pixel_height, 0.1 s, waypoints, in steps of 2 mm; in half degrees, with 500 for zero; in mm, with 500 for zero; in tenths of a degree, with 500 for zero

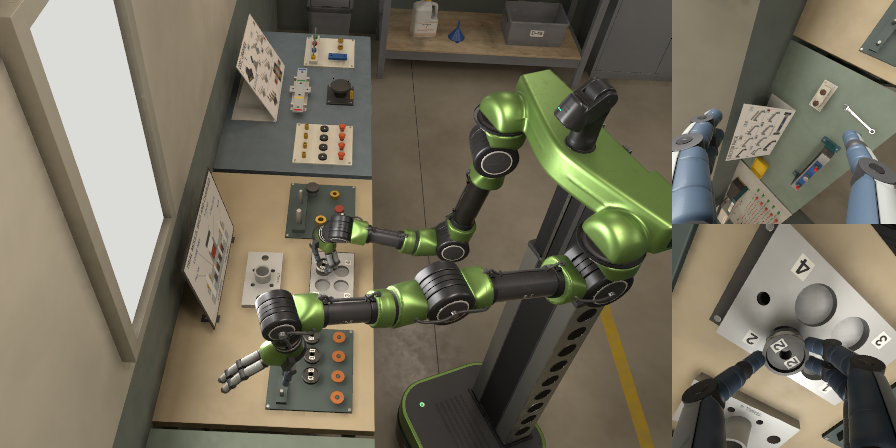R 20 1646 1356, 0 100 -1, 66 -1 -75, 41, tips 0 -29 144, 12 30 146, -12 29 146. L -119 1209 670, -47 87 -14, 81 49 32, 126, tips 0 75 145, 12 -74 147, -12 -74 147. Base. Camera 2561, 3 73 68, 100 -4 0

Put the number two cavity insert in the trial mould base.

R322262457501499500485t500523492i500479494m500480494 L256381676500500499500 B500500500
